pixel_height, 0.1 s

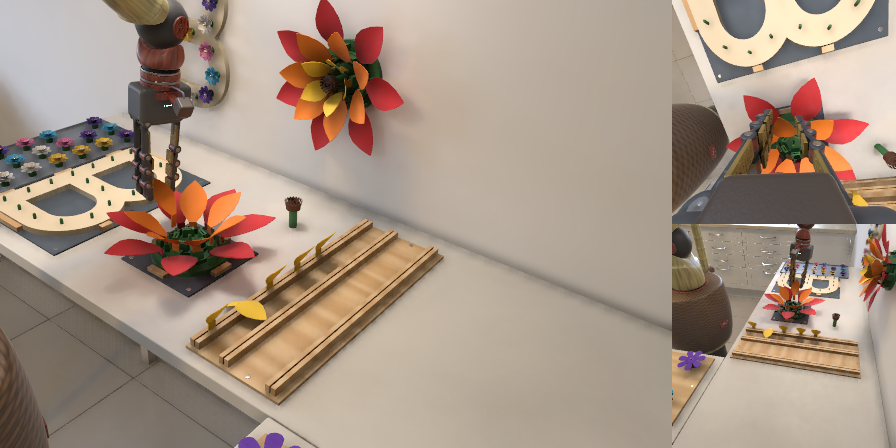R -283 537 1015, -9 99 -6, 73 11 67, 35. Base. Camera 647, 3 51 86, 100 -6 0

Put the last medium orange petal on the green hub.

R156184105500499499499 B500500500
